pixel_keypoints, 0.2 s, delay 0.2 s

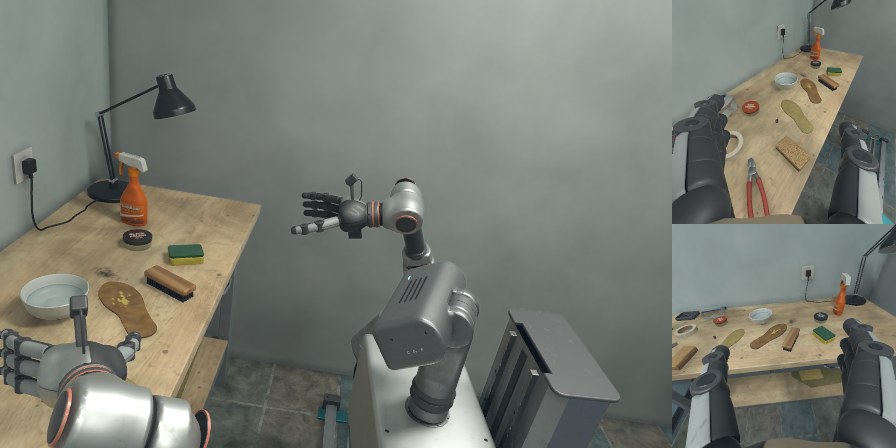R -74 -18 1203, -99 2 14, 11 -41 90, 126, tips 0 -75 145, 23 74 147, 0 74 147, -23 74 147. L -345 162 686, -53 -10 84, 85 -1 53, 126, tips 0 76 145, 23 -74 147, 0 -74 147, -23 -74 147. Base. Camera 797, 16 -89 -42

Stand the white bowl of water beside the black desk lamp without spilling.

R519485501462507501472469501 L250729502297670502174692502 B490388569
